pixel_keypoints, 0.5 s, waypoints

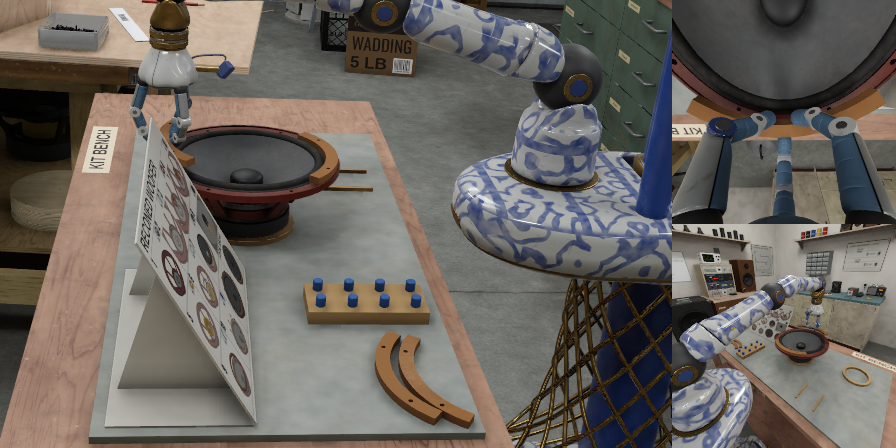R -272 -143 1706, -8 90 43, -40 36 -84, 25, tips 0 -19 145, 17 8 145, -19 12 147. Base. Camera 796, 7 -90 -43

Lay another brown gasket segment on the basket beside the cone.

R334264501336366497325374505t500504499i495499498m508495497 B500500500
